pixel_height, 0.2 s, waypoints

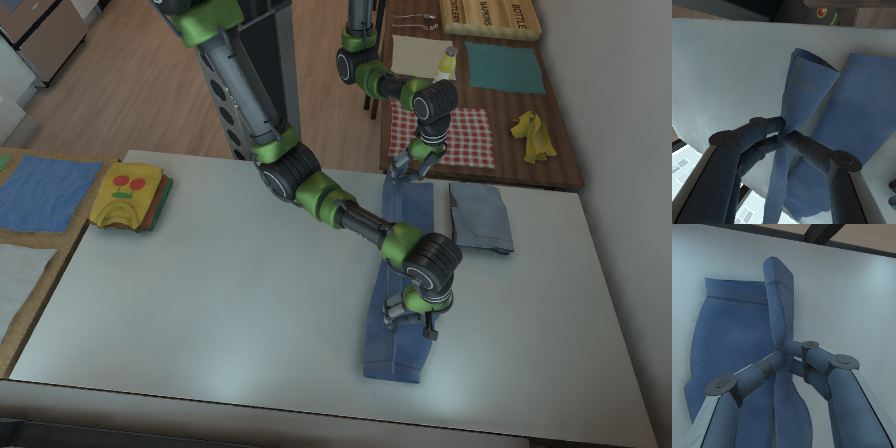R 155 727 163, -38 91 -17, -92 -37 9, 0, tips 0 -6 142, 12 8 145, -12 9 145. L 196 718 538, -45 88 -17, 89 44 -8, 0, tips 0 6 142, 12 -7 144, -12 -8 145. Base. Camera 838, 3 88 48, 100 -3 0

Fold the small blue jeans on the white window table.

R395319109t500509496i500491496m500491496 L398180114500500501500t500492497i500507497m500507496 B500500500
